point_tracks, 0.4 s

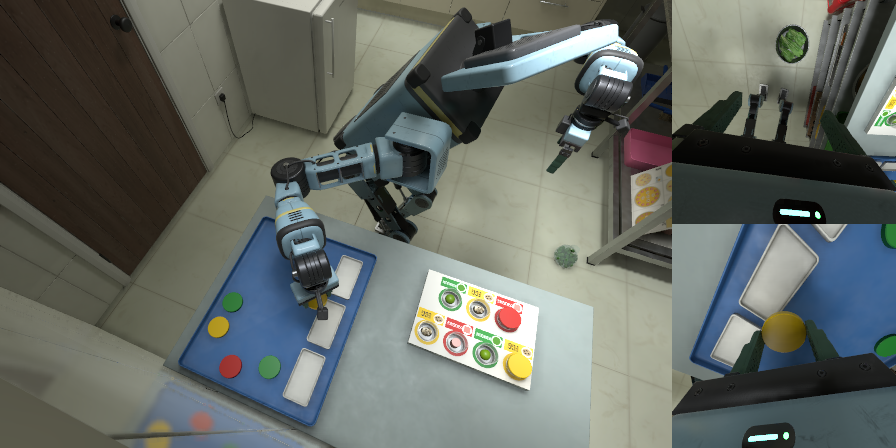R -53 201 948, -1 50 86, -88 40 -24, 58. L 625 -196 984, 0 50 86, -52 74 -43, 110. Base. Camera 1009, 0 -50 -86
0: (313.6, 281.1, 0.844)
1: (328.4, 290.6, 0.957)
2: (302.6, 303.5, 0.938)
10: (582.6, 121.4, 0.880)
11: (550.7, 169.0, 0.956)
12: (562.3, 138.8, 1.012)
base: (0.000, 0.000, 0.000)

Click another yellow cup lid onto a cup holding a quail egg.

0: (354.8, 281.9, 0.839)
1: (363.5, 292.0, 0.951)
2: (341.4, 303.4, 0.935)
